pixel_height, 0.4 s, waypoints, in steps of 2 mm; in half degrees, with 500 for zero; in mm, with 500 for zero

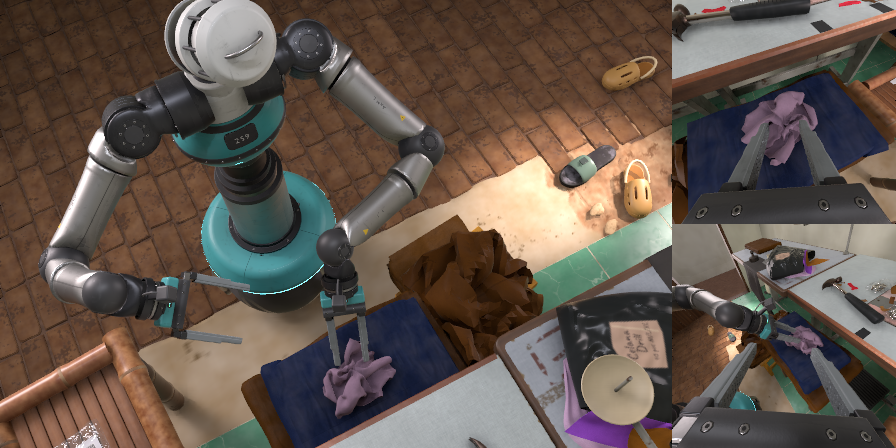R -250 1213 415, 83 55 2, -14 24 -96, 80. L -64 1411 390, 9 70 -71, -99 -1 -14, 44. Camera 2144, -6 90 43, 100 7 0

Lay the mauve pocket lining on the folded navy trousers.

R237312466 L348339407500500500536
